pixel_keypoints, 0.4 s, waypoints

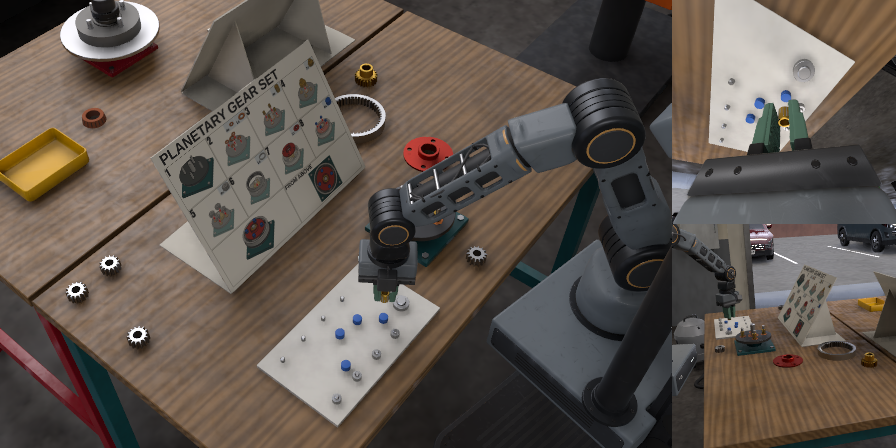R 86 114 1363, 0 65 76, 100 5 -4, 15. Base. Camera 1189, 0 -65 -76

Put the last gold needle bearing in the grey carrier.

R573406556561474553576477551
